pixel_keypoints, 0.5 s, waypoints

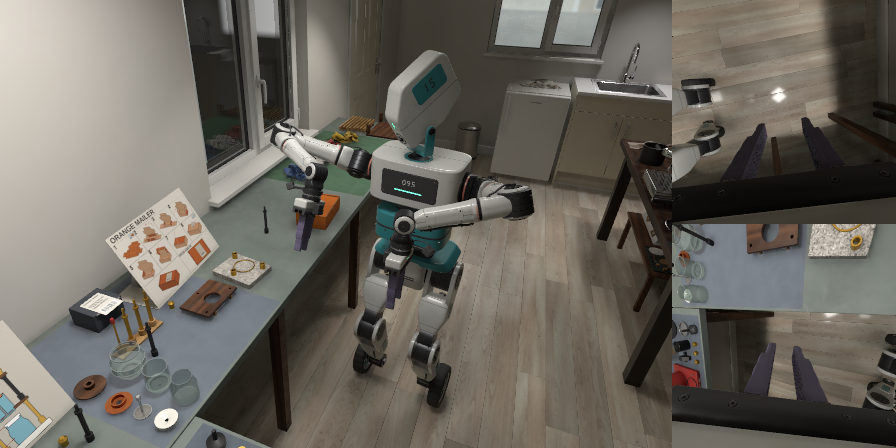R -120 78 1502, -22 97 14, 45 -3 89, 27. L 177 231 1347, -7 92 40, -43 33 -84, 56. Base. Camera 1064, 1 -86 -51

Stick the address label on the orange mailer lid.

R471482499460533499468532499 L561559500 B655506539
